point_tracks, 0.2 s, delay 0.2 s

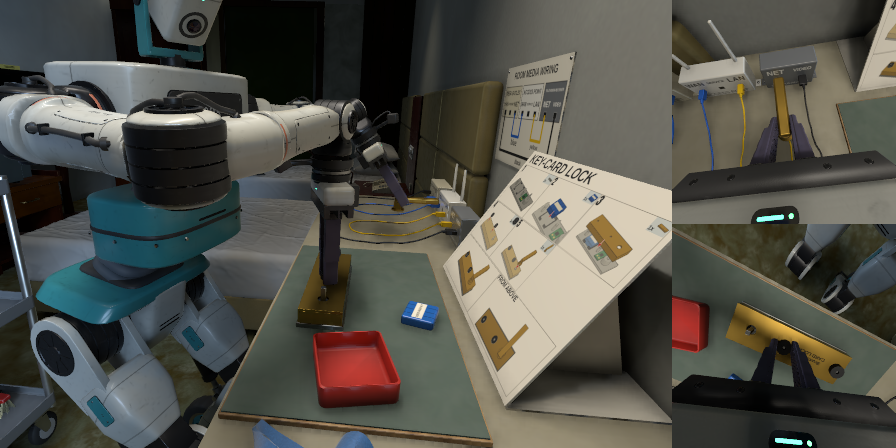R -14 86 684, -3 95 30, -21 -30 93, 25. L 177 -65 1033, 53 82 20, -9 29 -95, 21. Base. Camera 344, 4 -95 -30
0: (329.2, 205.7, 0.648)
1: (329.7, 277.3, 0.663)
2: (324.7, 266.6, 0.705)
10: (378.5, 159.7, 1.009)
11: (402.3, 200.2, 1.013)
12: (401.2, 196.6, 1.053)
base: (0.000, 0.000, 0.000)

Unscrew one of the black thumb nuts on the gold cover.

0: (328.9, 205.2, 0.647)
1: (340.1, 276.6, 0.665)
2: (314.2, 266.6, 0.701)
10: (378.3, 159.5, 1.009)
11: (402.0, 199.5, 1.018)
12: (401.2, 196.8, 1.048)
